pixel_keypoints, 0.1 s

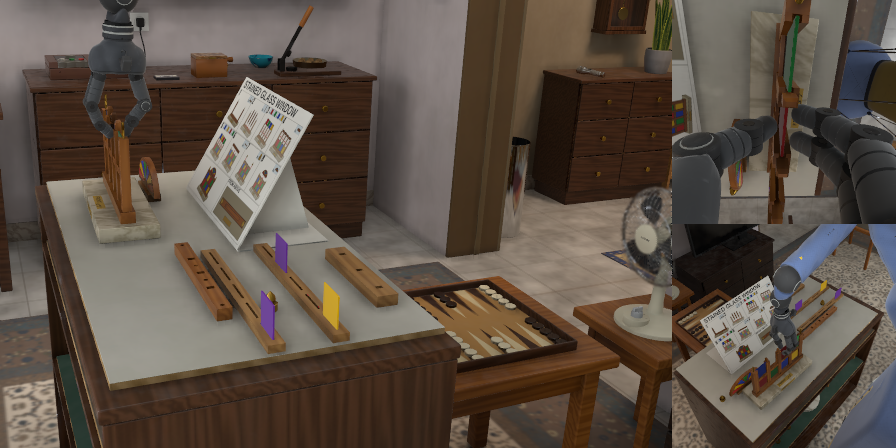R -448 -199 1680, -10 94 32, -92 4 -40, 13, tips 0 -19 176, 15 17 178, -15 17 178. Base. Camera 610, 4 -94 -34

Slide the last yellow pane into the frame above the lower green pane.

R281248495291337496271337494t500500500i500499500m500500500 B500500500
